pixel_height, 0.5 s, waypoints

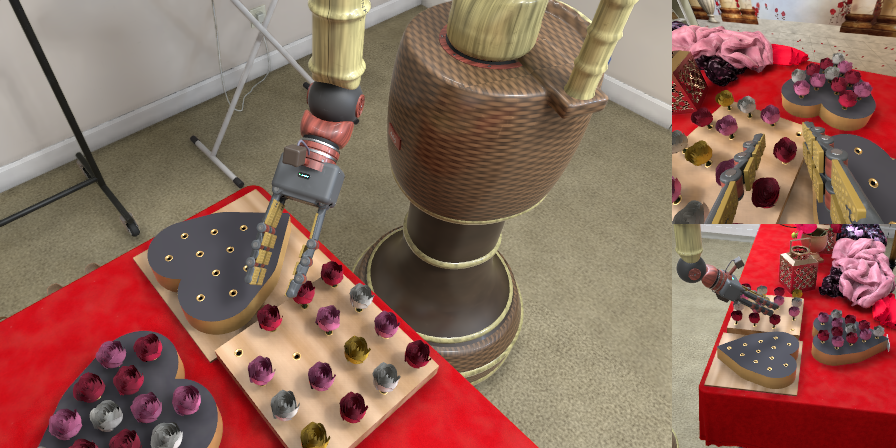R -84 619 427, -31 56 -77, -93 0 37, 47. Camera 747, 0 76 65, 100 0 0

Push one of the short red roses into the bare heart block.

R271300090
